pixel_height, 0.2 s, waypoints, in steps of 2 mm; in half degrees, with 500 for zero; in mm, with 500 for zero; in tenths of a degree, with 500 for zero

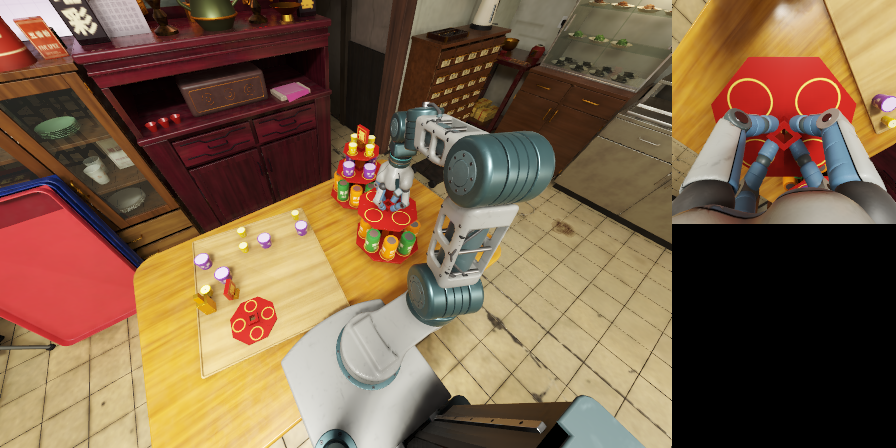R 172 541 526, -1 100 0, -60 0 80, 27, tips 0 -23 157, 23 0 157, 0 24 158, -23 0 157. Base. Camera 1545, 0 78 63, 100 0 0

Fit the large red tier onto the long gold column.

R395199497501505499486t500524487i466500478m500463476r533500479 B500500500
